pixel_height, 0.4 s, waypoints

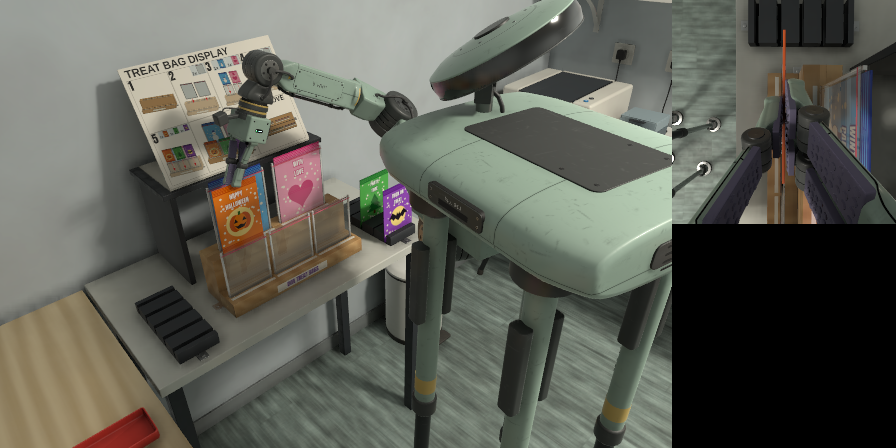R -254 527 1054, -33 90 -28, -64 0 77, 1. Base. Camera 862, -3 53 85, 100 6 0

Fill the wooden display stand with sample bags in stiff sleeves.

R234181329500500500499 B500500500
